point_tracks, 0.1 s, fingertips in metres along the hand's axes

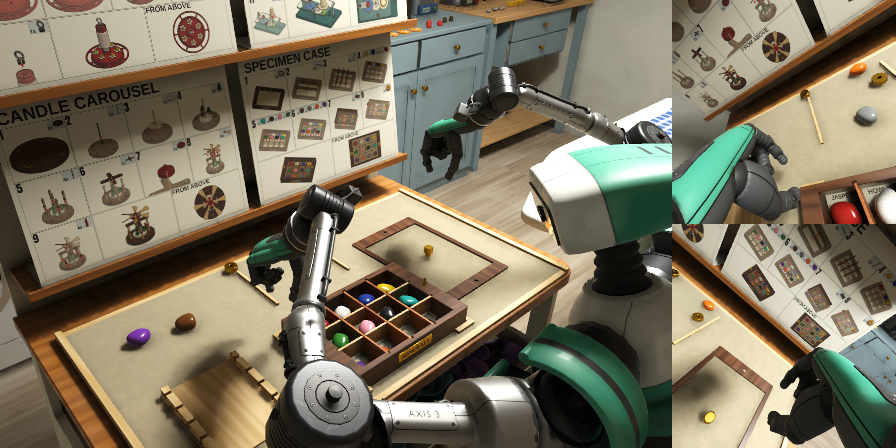R 215 -112 1243, -3 86 51, -72 -37 59, 19, tips 15 23 124, 15 71 125, 6 43 74, -9 40 66, -21 39 59. L -93 113 1015, 0 86 50, 84 27 -47, 19, tips 15 -23 124, 15 -72 126, 7 -43 74, -10 -41 65, -21 -40 58. Base. Camera 709, 1 -86 -50
0: (445.3, 114.2, 1.182)
1: (446.0, 172.1, 1.231)
2: (430.7, 166.3, 1.254)
3 thumb: (0.015, 0.023, 0.124)
4 index: (0.015, 0.071, 0.125)
5 middle: (0.006, 0.043, 0.074)
6 ring: (-0.009, 0.040, 0.066)
7 little: (-0.021, 0.039, 0.059)
10: (276.9, 228.5, 0.954)
11: (289.8, 292.9, 1.005)
12: (271.4, 285.4, 1.024)
13 thumb: (0.015, -0.023, 0.124)
14 index: (0.015, -0.072, 0.126)
15 middle: (0.007, -0.043, 0.074)
16 ring: (-0.010, -0.041, 0.065)
17 little: (-0.021, -0.040, 0.058)
base: (0.000, 0.000, 0.000)

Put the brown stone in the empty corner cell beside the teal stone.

0: (445.3, 114.3, 1.182)
1: (446.2, 172.2, 1.232)
2: (430.7, 166.3, 1.255)
6 ring: (-0.009, 0.040, 0.065)
10: (241.4, 227.1, 0.958)
11: (254.0, 292.1, 1.008)
12: (239.5, 282.6, 1.031)
14 index: (0.015, -0.071, 0.126)
15 middle: (0.007, -0.043, 0.073)
17 little: (-0.021, -0.040, 0.059)
